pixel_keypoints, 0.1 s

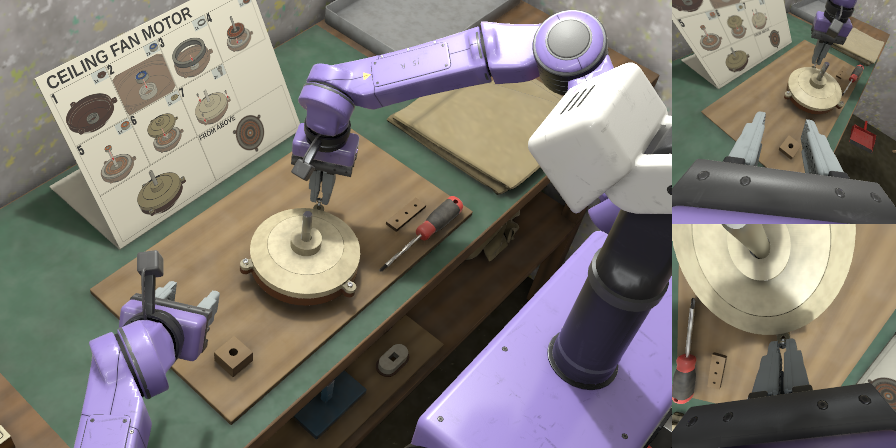R -24 -51 1388, -8 65 75, -97 -21 9, 8. L -185 96 1088, 14 -25 96, 97 21 -9, 46. Base. Camera 1924, 8 -65 -75

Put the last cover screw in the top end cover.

R489374502491456502477451501 L323663500 B500500500
